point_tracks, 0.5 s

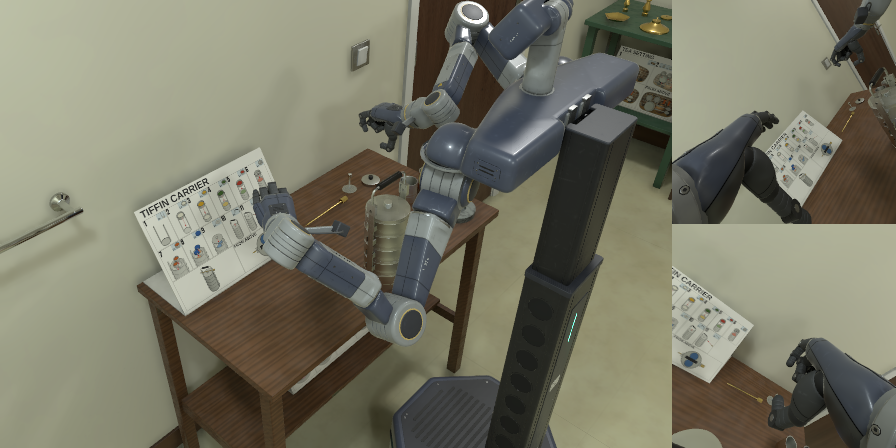R 95 -217 1689, -27 57 78, -67 -69 27, 31, tips 16 15 109, 16 78 111, 6 43 74, -10 40 66, -22 39 60. L -110 6 1347, -11 38 92, 19 91 -36, 96, tips 15 28 114, 21 -121 115, 4 -122 116, -13 -122 112, -28 -118 91. Base. Camera 1255, 0 -79 -62
0: (388.0, 105.3, 1.596)
1: (379.1, 144.9, 1.683)
2: (365.5, 131.9, 1.696)
3: (0.016, 0.015, 0.109)
4: (0.016, 0.078, 0.111)
5: (0.006, 0.043, 0.074)
6: (-0.010, 0.040, 0.066)
7: (-0.022, 0.039, 0.060)
10: (283.5, 201.8, 1.237)
11: (285.9, 252.4, 1.327)
12: (276.7, 200.3, 1.368)
13: (0.015, 0.028, 0.114)
14: (0.021, -0.121, 0.115)
15: (0.004, -0.122, 0.116)
16: (-0.013, -0.122, 0.112)
17: (-0.028, -0.118, 0.091)
base: (0.000, 0.000, 0.000)

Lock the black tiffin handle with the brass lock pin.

0: (370.7, 91.4, 1.687)
1: (356.9, 125.2, 1.779)
2: (347.6, 114.6, 1.785)
3: (0.016, 0.023, 0.106)
4: (0.016, 0.070, 0.107)
5: (0.006, 0.044, 0.074)
6: (-0.010, 0.040, 0.067)
7: (-0.021, 0.039, 0.060)
10: (283.6, 202.0, 1.237)
11: (285.9, 252.6, 1.327)
12: (276.8, 200.5, 1.368)
